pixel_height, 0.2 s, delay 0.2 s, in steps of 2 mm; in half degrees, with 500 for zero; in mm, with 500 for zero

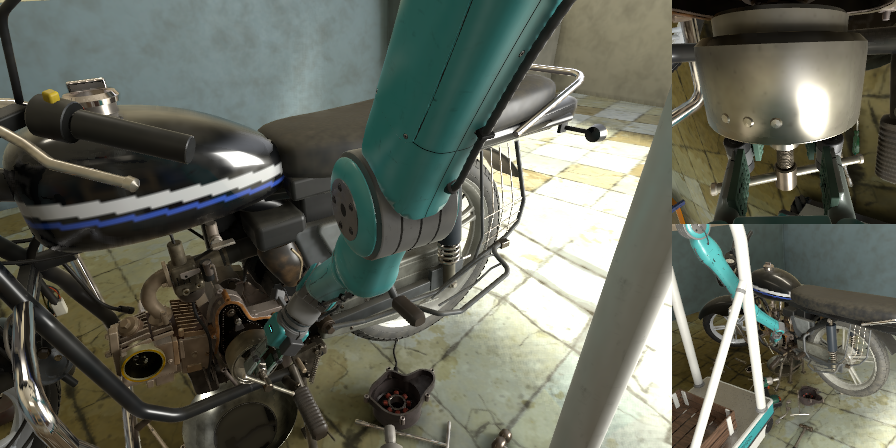R -197 661 586, -61 79 -8, 71 58 40, 29. Camera 1039, -3 49 87, 100 5 0

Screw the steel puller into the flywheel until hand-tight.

R258365189499500501512
